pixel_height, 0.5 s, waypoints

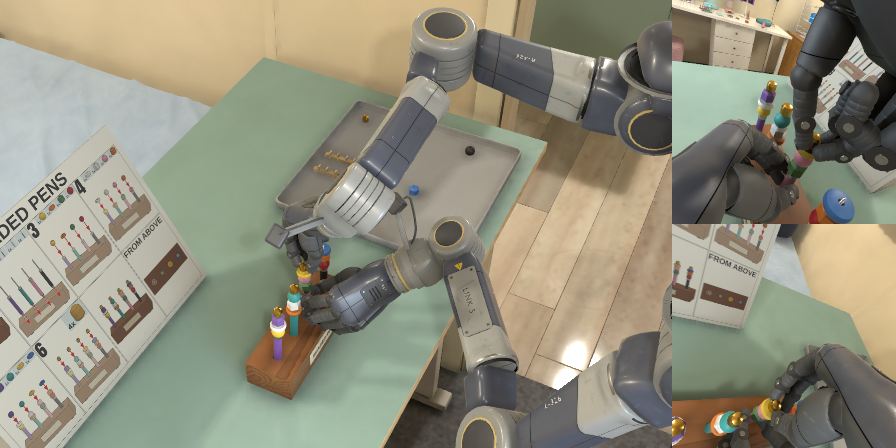R -44 955 901, 0 100 0, -51 0 86, 3, tips 12 37 124, 24 57 125, 7 53 125, -9 41 61, -21 40 56. L -40 1026 898, -69 57 44, 54 0 84, 6, tips 15 -38 124, 21 -59 126, 4 -59 126, -12 -53 122, -27 -54 109. Base. Camera 1111, 0 70 72, 100 0 0

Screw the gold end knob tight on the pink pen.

R306261156500526499497t505505500i499498499m500500500r499501499l500500501 L310294086500500500494t503483494i499513495m501507497r500500500l500499500 B500500500
